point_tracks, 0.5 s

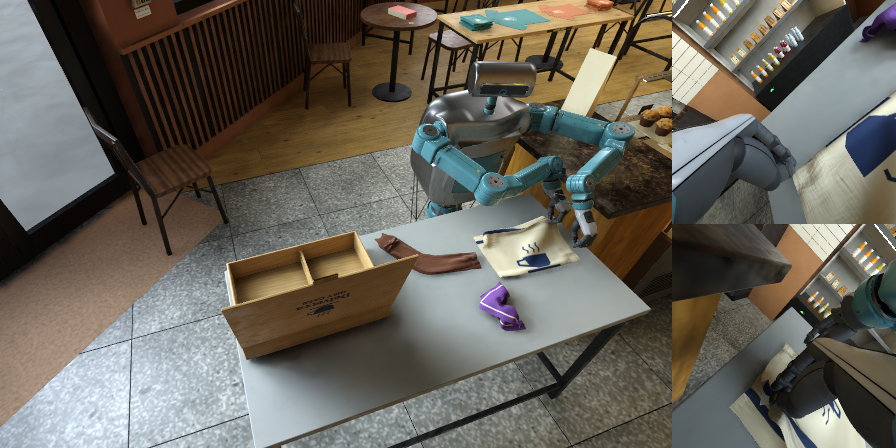R 846 -15 1560, 2 71 71, 33 66 -67, 0, tips 15 35 123, 21 47 125, 5 46 124. L 869 72 1450, 2 71 70, -31 -67 68, 0, tips 14 -43 122, 20 -49 125, 4 -48 124. Base. Camera 1162, -2 -71 -70
0: (563.9, 195.8, 1.475)
1: (550.1, 217.4, 1.567)
2: (553.7, 220.8, 1.553)
3: (0.015, 0.035, 0.123)
4: (0.021, 0.047, 0.125)
5: (0.005, 0.046, 0.124)
10: (589.0, 219.2, 1.366)
11: (572.8, 241.0, 1.457)
12: (576.7, 244.9, 1.444)
13: (0.014, -0.043, 0.122)
14: (0.020, -0.049, 0.125)
15: (0.004, -0.048, 0.124)
base: (0.000, 0.000, 0.000)

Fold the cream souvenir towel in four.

0: (562.9, 200.6, 1.497)
1: (549.5, 221.6, 1.589)
2: (553.0, 225.0, 1.575)
3: (0.018, 0.056, 0.115)
4: (0.019, 0.033, 0.117)
5: (0.005, 0.041, 0.121)
10: (584.8, 222.3, 1.347)
11: (569.2, 244.0, 1.439)
12: (572.0, 248.2, 1.425)
13: (0.015, -0.040, 0.122)
14: (0.022, -0.050, 0.125)
15: (0.004, -0.050, 0.125)
